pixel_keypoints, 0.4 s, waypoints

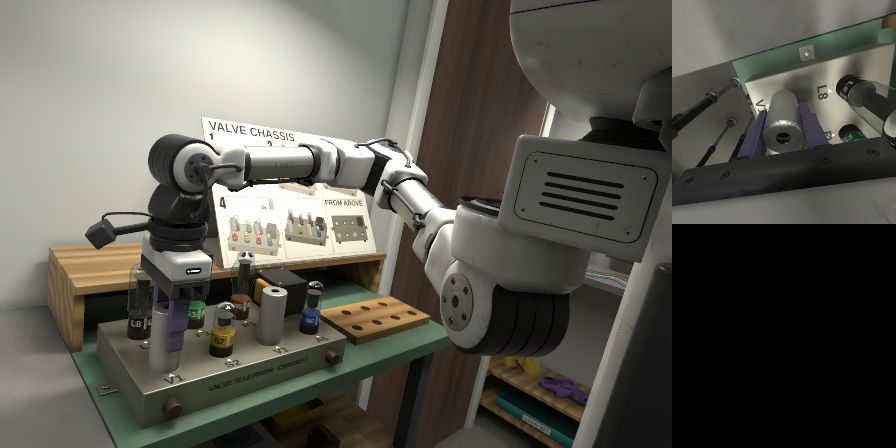R -221 143 561, -17 97 20, -65 -26 71, 38. Base. Camera 385, 16 -97 -20

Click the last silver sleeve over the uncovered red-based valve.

R340527498342678485321639511 B500500500
